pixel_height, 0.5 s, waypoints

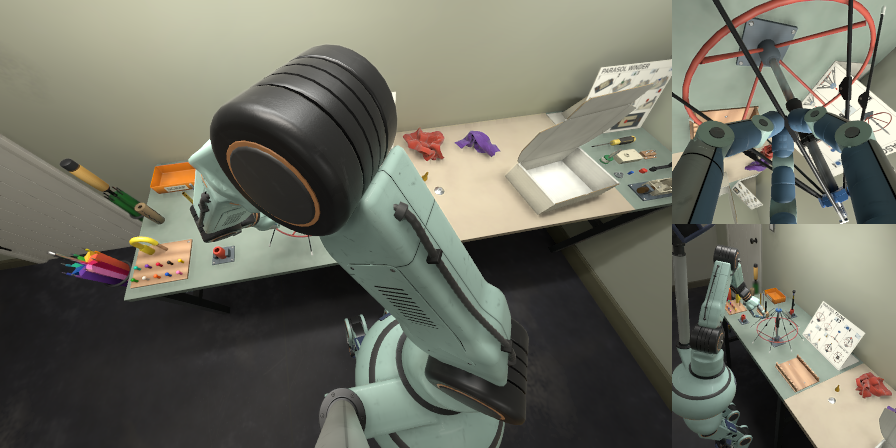R -164 579 349, 27 78 56, -7 -56 82, 3, tips 0 -8 146, 10 6 147, -7 3 146. Base. Camera 774, 0 89 46, 100 0 0

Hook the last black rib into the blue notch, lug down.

R283209179497500500497t500505497i491495495m508497495 B500500500
